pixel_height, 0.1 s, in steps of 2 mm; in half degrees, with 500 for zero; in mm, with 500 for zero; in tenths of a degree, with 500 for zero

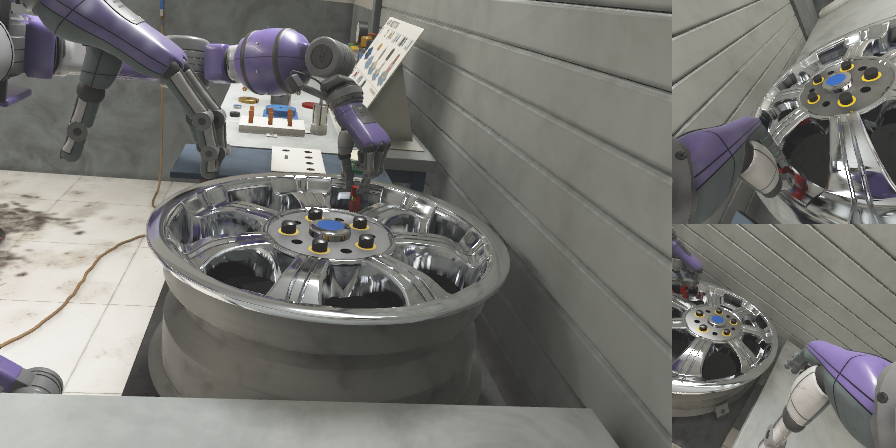R -154 154 508, 0 100 0, 100 0 9, 96, tips 15 -12 123, 21 106 124, 4 106 125, -13 107 122. L 67 318 976, 0 100 0, -72 -1 69, 1, tips 15 -35 124, 16 -58 125, 7 -45 63, -10 -42 56. Base. Camera 1197, 4 37 93, 99 -10 0

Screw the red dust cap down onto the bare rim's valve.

L355186439499537499499t501488497i502512495m500500500r500500500 B500500500
